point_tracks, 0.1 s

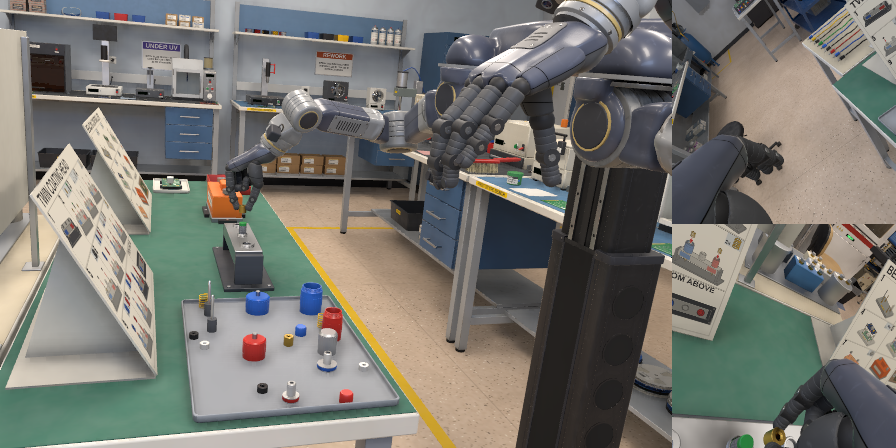R -201 -43 1308, -8 96 26, -98 -13 16, 3, tips 15 33 124, 16 59 126, 7 44 67, -10 42 60, -22 40 54. L 147 -47 559, -8 96 26, 96 0 28, 96, tips 15 12 123, 21 -106 124, 4 -106 125, -13 -107 122, -28 -104 102. Base. Camera 1314, 8 -96 -26
0: (243.9, 147.2, 1.277)
1: (246.6, 203.5, 1.306)
2: (236.3, 202.2, 1.310)
3: (0.015, 0.033, 0.124)
4: (0.016, 0.059, 0.126)
5: (0.007, 0.044, 0.067)
6: (-0.010, 0.042, 0.060)
7: (-0.022, 0.040, 0.054)
10: (515.6, 35.5, 0.528)
11: (549.8, 173.4, 0.575)
12: (437.9, 170.2, 0.542)
13: (0.015, 0.012, 0.123)
14: (0.021, -0.106, 0.124)
15: (0.004, -0.106, 0.125)
16: (-0.013, -0.107, 0.122)
17: (-0.028, -0.104, 0.102)
base: (0.000, 0.000, 0.000)

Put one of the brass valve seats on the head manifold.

0: (241.3, 151.4, 1.321)
1: (243.2, 205.8, 1.349)
2: (235.0, 204.5, 1.354)
3: (0.015, 0.039, 0.123)
4: (0.016, 0.052, 0.124)
10: (515.4, 35.9, 0.528)
11: (549.7, 173.8, 0.575)
12: (437.8, 170.7, 0.543)
